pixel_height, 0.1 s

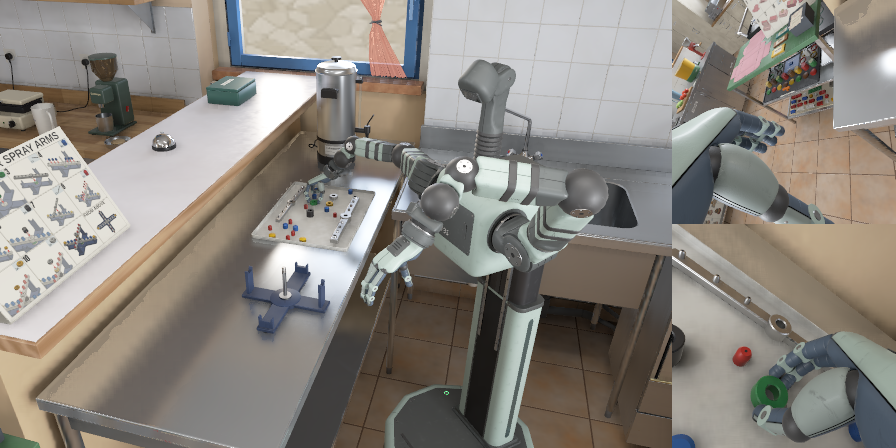R -84 983 1950, -9 97 -24, -93 0 37, 25, tips 13 21 104, 20 59 106, 5 59 105, -9 33 53. L 101 650 905, 0 100 0, 90 0 43, 81, tips 13 10 103, 18 -89 104, 3 -89 105, -11 -90 102. Base. Camera 1005, 0 49 87, 100 0 0

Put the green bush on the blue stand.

R312194050500500500485t501510498i499493499m500495499r500500498 L386288354500500500500
